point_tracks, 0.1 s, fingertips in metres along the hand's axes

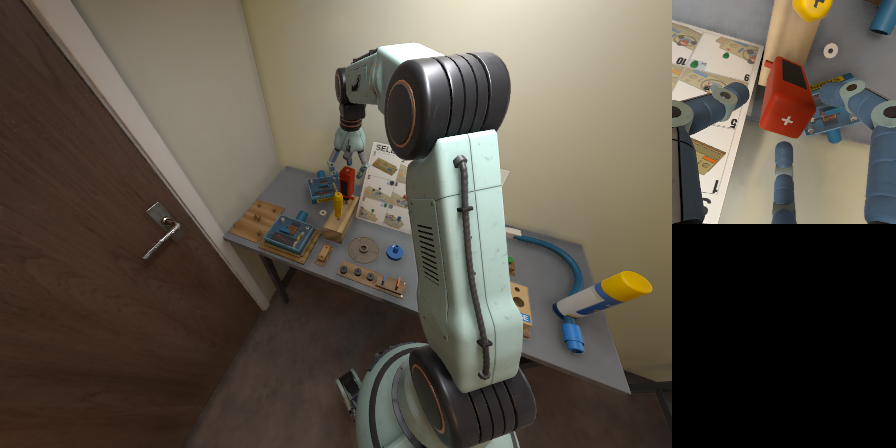R 40 -176 731, 0 61 79, -80 -47 37, 66, tips 0 -40 147, 36 20 147, -36 21 147. Base. Camera 690, 0 -63 -78
0: (349.1, 135.0, 0.636)
1: (358.3, 174.1, 0.715)
2: (336.7, 164.0, 0.747)
3 thumb: (0.000, -0.040, 0.147)
4 index: (0.036, 0.020, 0.147)
5 middle: (-0.036, 0.021, 0.147)
base: (0.000, 0.000, 0.000)

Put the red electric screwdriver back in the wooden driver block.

0: (352.5, 127.7, 0.596)
1: (360.2, 168.0, 0.685)
2: (337.7, 155.8, 0.711)
3 thumb: (0.000, -0.040, 0.146)
4 index: (0.035, 0.020, 0.147)
